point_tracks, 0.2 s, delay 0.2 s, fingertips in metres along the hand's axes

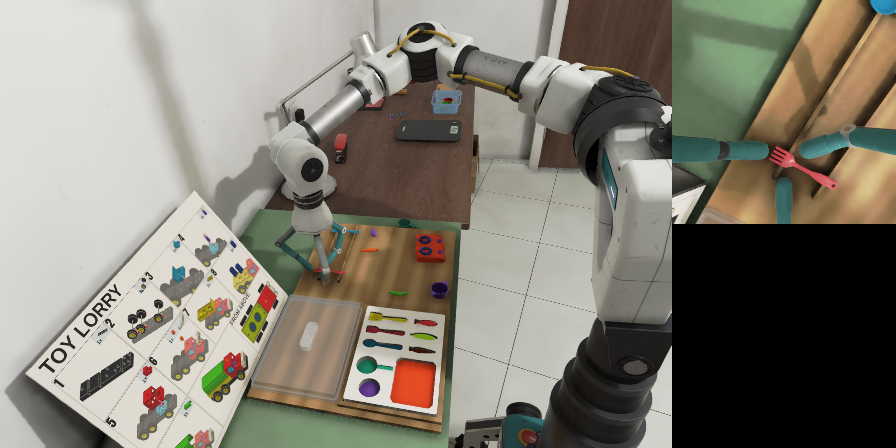R -34 120 1038, 10 81 58, 97 6 -25, 33, tips 0 -23 168, 20 11 168, -19 11 168. Camera 699, -9 -81 -58
0: (313.5, 233.8, 0.969)
1: (309.1, 274.9, 1.044)
2: (331.3, 277.0, 1.031)
3 thumb: (0.000, -0.023, 0.168)
4 index: (0.020, 0.011, 0.168)
5 middle: (-0.019, 0.011, 0.168)

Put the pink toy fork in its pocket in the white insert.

0: (313.9, 234.4, 0.970)
1: (311.0, 275.6, 1.045)
2: (330.1, 277.4, 1.033)
3 thumb: (0.000, -0.019, 0.168)
4 index: (0.016, 0.010, 0.168)
5 middle: (-0.015, 0.009, 0.168)
